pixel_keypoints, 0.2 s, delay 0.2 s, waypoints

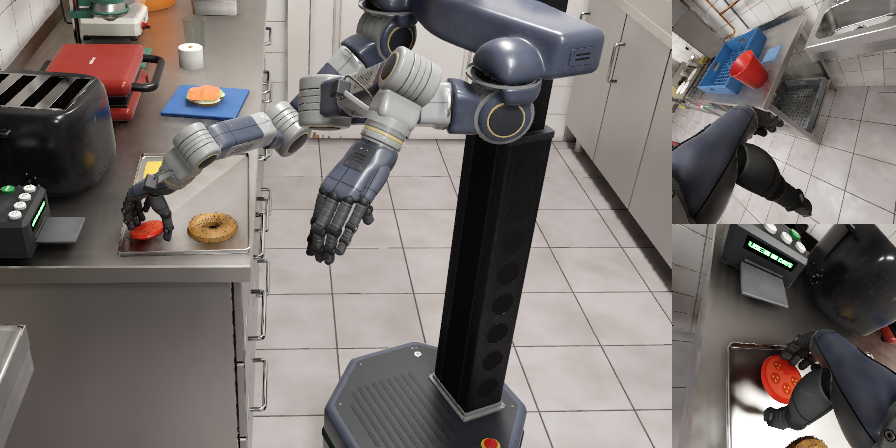R -370 10 1557, -6 85 53, -88 -29 37, 67, tips 13 6 124, 21 88 125, 4 87 125, -13 88 122, -27 90 109. L 9 13 1119, -4 85 53, 65 -38 66, 96, tips 15 12 123, 21 -106 124, 4 -106 125, -13 -107 122, -28 -104 102. Base. Camera 861, 4 -85 -53

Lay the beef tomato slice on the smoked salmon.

R308431504332519503298502504t500500500i500500500m500501501r500500500l499500500 L508400500529489500477536500 B500500500
